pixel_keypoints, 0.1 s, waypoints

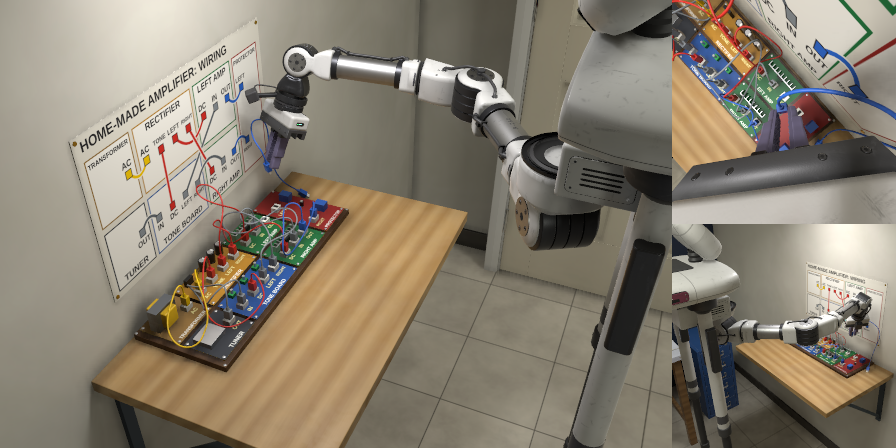R -137 -136 1525, -30 88 36, -57 -47 67, 13. Base. Camera 959, -3 -80 -59

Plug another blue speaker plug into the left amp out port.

R442382552434462534426459524 B500500500
